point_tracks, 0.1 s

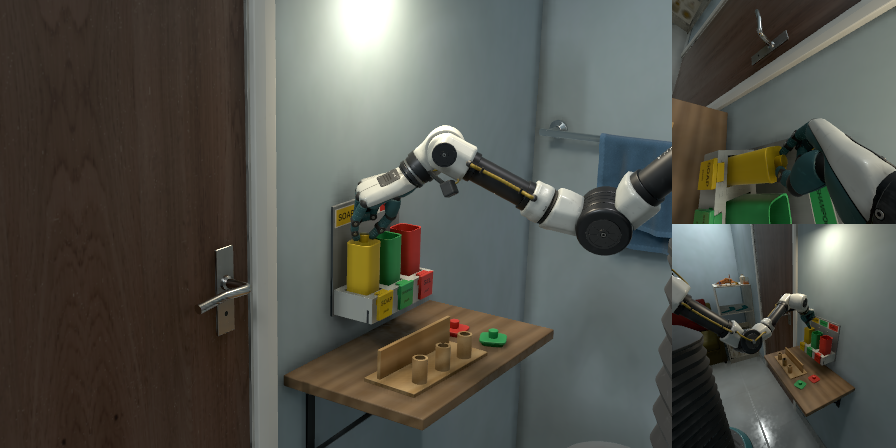R 59 20 1898, -24 81 54, -94 -5 -33, 6, tips 12 36 123, 16 67 126, 6 45 63, -10 43 56, -22 41 51. Base. Camera 753, 1 -96 -26
0: (382.9, 180.6, 1.833)
1: (372.6, 233.9, 1.902)
2: (359.9, 233.2, 1.893)
3: (0.012, 0.036, 0.123)
4: (0.016, 0.067, 0.126)
5: (0.006, 0.045, 0.063)
6: (-0.010, 0.043, 0.056)
7: (-0.022, 0.041, 0.051)
base: (0.000, 0.000, 0.000)

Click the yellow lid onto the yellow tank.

0: (383.5, 174.8, 1.831)
1: (376.4, 228.6, 1.902)
2: (357.0, 227.6, 1.888)
3: (0.014, 0.023, 0.123)
4: (0.015, 0.075, 0.125)
5: (0.006, 0.044, 0.068)
6: (-0.010, 0.041, 0.058)
7: (-0.022, 0.041, 0.054)
